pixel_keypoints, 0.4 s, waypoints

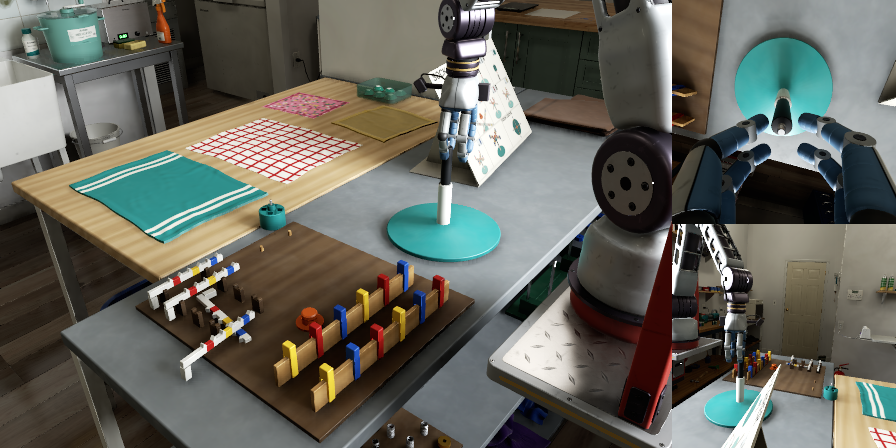R 238 -148 1153, 3 87 49, 38 -46 80, 30, tips 18 -23 147, 18 23 146, -18 22 146, -18 -23 147. Base. Camera 1499, -4 -87 -49

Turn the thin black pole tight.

R621295509624391506611377511t500500500i500500500m500500500r500500500 B500500500
